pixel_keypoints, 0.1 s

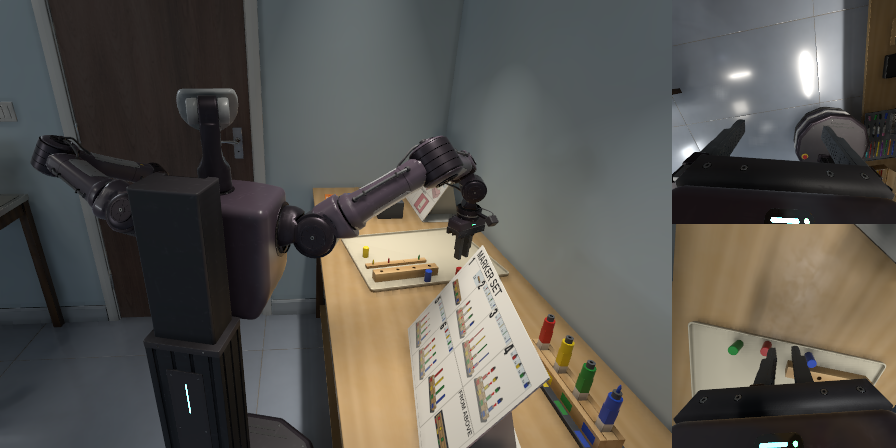R 377 90 1248, -3 91 42, -85 20 -50, 21. L -591 101 1446, -3 91 41, 99 9 -14, 110. Base. Camera 706, 2 -91 -41

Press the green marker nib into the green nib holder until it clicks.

R616481536615532534606537534 L326495500 B500500500
